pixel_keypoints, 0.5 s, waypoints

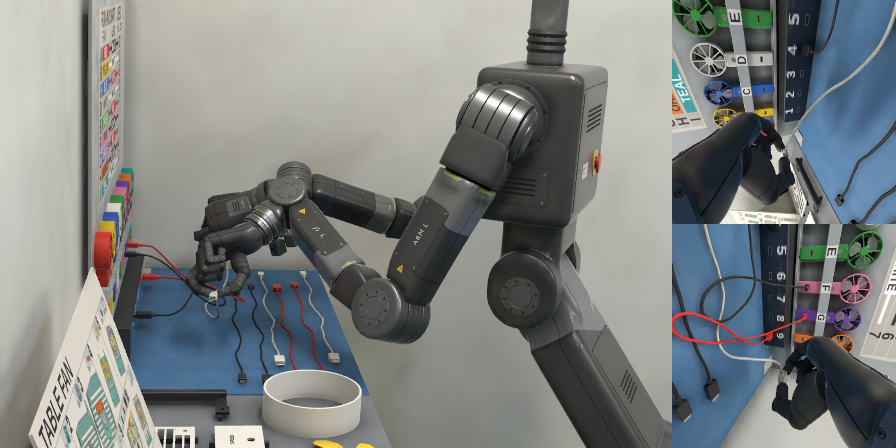R -245 33 1970, -39 45 80, -89 5 -46, 5, tips 18 33 106, 19 61 108, 6 46 62, -11 43 55, -22 42 50. L -200 121 1608, -7 80 -60, 100 7 -2, 2, tips 17 -36 105, 18 -60 107, 6 -45 62, -10 -43 55, -22 -42 50. Base. Camera 601, 6 -97 -23

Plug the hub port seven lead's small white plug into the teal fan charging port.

R394483500381523499372524501t501509495i501490495m500500500r500500500l501500500 L386521500380610500370610500t501492495i502509495m500500500r500501500l500500500 B521516414
